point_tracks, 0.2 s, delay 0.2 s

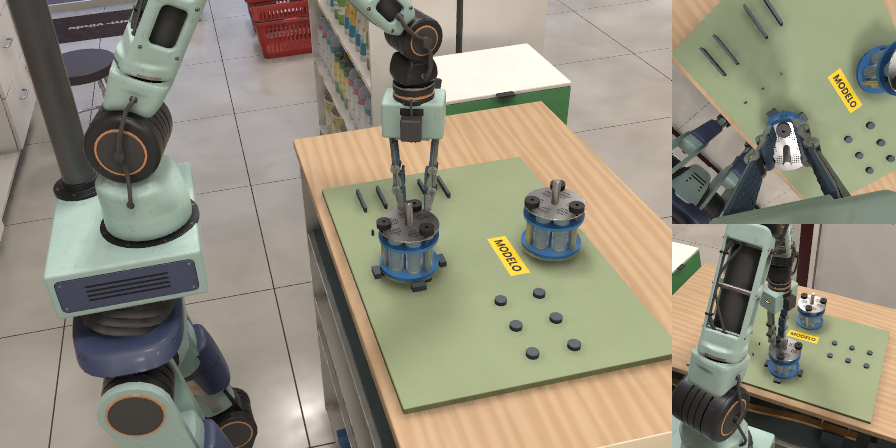R 131 -46 1294, 7 83 56, 98 5 -19, 30. Base. Camera 832, -7 -82 -56
0: (413.1, 130.7, 1.227)
1: (398.7, 194.6, 1.299)
2: (429.1, 195.8, 1.289)
base: (0.000, 0.000, 0.000)

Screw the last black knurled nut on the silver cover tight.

0: (413.0, 130.7, 1.227)
1: (404.9, 198.5, 1.287)
2: (422.7, 191.9, 1.300)
